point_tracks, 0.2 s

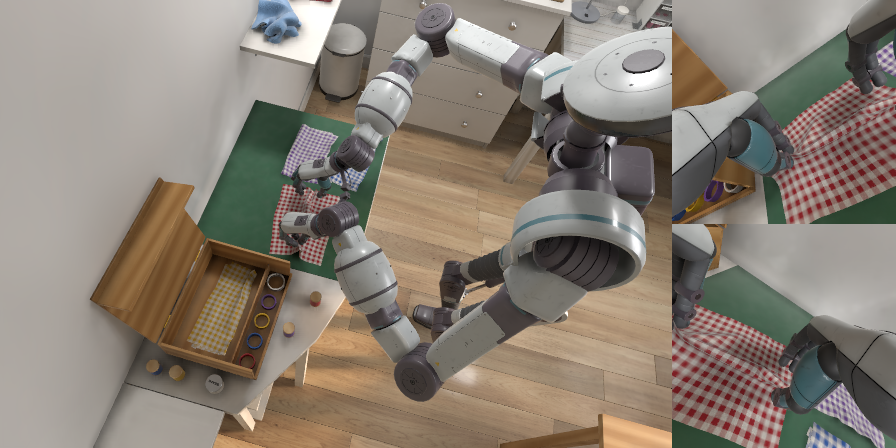R -82 -107 1526, -11 50 86, -96 -27 4, 40, tips 21 28 153, 30 88 154, 6 88 154. L -120 46 1430, -9 48 87, 97 25 -4, 0, tips 21 -45 154, 30 -62 155, 6 -60 154. Base. Camera 1328, 9 -48 -87
0: (312.3, 168.7, 1.423)
1: (318.8, 192.9, 1.525)
2: (301.3, 188.1, 1.527)
3: (0.021, 0.028, 0.153)
4: (0.030, 0.088, 0.154)
5: (0.006, 0.088, 0.154)
10: (296.9, 218.9, 1.326)
11: (299.2, 238.6, 1.430)
12: (293.0, 236.9, 1.431)
13: (0.021, -0.045, 0.154)
14: (0.030, -0.062, 0.155)
15: (0.006, -0.060, 0.154)
base: (0.000, 0.000, 0.000)

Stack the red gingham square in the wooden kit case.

0: (312.2, 169.9, 1.428)
1: (318.7, 193.9, 1.530)
2: (301.2, 189.1, 1.533)
10: (297.0, 218.9, 1.326)
11: (299.3, 238.6, 1.430)
12: (293.0, 236.9, 1.431)
13: (0.022, -0.057, 0.151)
14: (0.029, -0.055, 0.153)
15: (0.006, -0.058, 0.153)
